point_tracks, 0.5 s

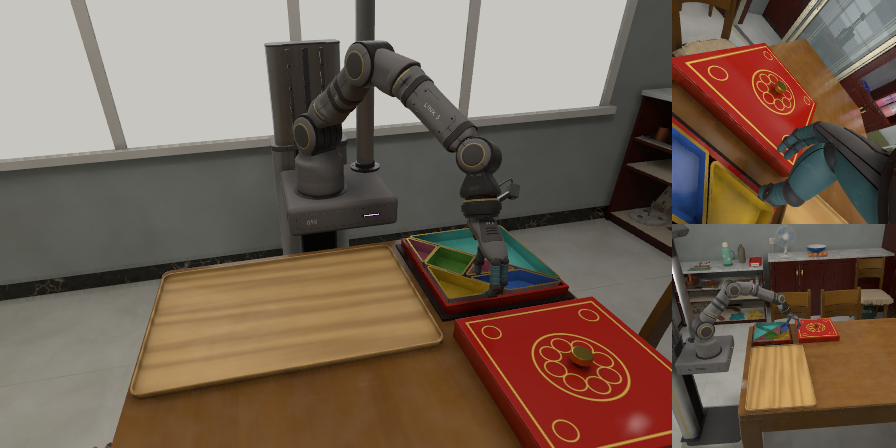R 264 99 732, -3 81 58, 10 58 -81, 46, tips 13 10 105, 20 68 105, 5 69 106. Base. Camera 1324, -4 -88 -48
0: (501.0, 224.1, 0.662)
1: (476.4, 266.6, 0.759)
2: (491.0, 292.1, 0.705)
3: (0.013, 0.010, 0.105)
4: (0.020, 0.068, 0.105)
5: (0.005, 0.069, 0.106)
base: (0.000, 0.000, 0.000)

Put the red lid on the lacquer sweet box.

0: (549.3, 240.0, 0.594)
1: (519.1, 292.4, 0.680)
2: (547.8, 318.9, 0.623)
3: (0.013, 0.009, 0.105)
4: (0.020, 0.069, 0.105)
5: (0.005, 0.069, 0.105)
base: (0.000, 0.000, -0.001)
